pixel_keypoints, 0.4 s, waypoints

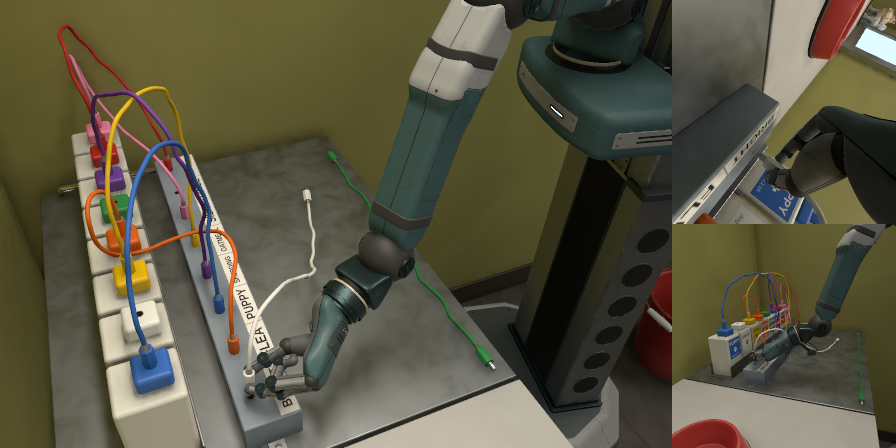R -105 198 761, -94 31 14, 14 73 -67, 2, tips 16 35 124, 15 60 126, 7 45 63. Base. Camera 726, 1 -77 -64

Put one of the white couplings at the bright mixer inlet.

R505691504419722505420740509t500513496i502487496m500500500 B500500500
